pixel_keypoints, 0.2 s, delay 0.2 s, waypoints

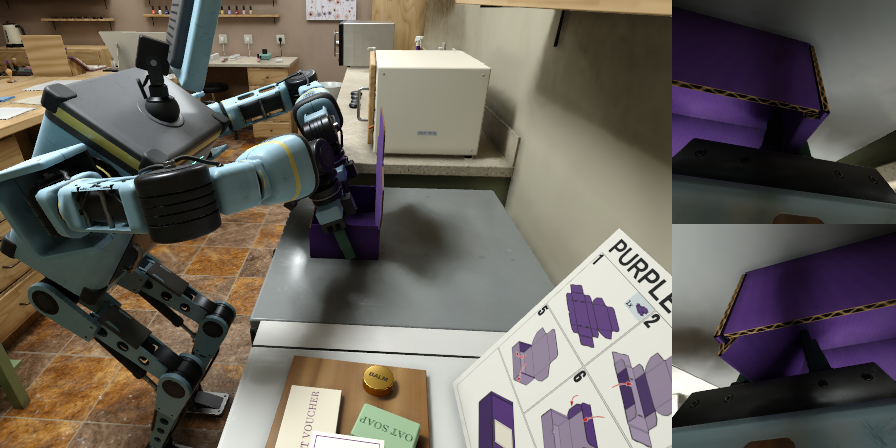R 29 49 893, 37 84 40, 6 -46 89, 44. L 43 -47 1077, 39 82 42, 6 -48 87, 9. Base. Camera 491, 0 -88 -48

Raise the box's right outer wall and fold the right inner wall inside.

R492463488513540506514531470 L499418505516475504515480511 B500500500
